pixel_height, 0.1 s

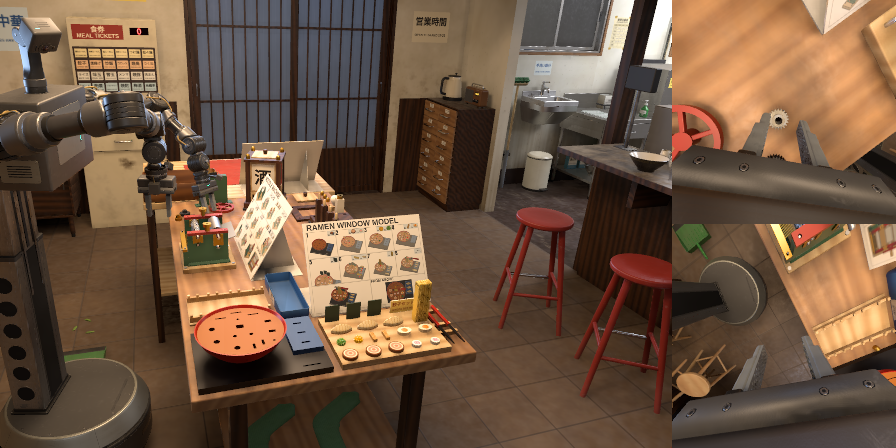R -544 659 1646, -1 100 1, 100 1 5, 49. L -515 872 2236, 24 95 -18, -50 -4 -86, 37. Base. Camera 941, 2 38 93, 100 -4 0

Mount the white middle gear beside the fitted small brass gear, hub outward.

R158212282 L210211055505499502500 B500500500
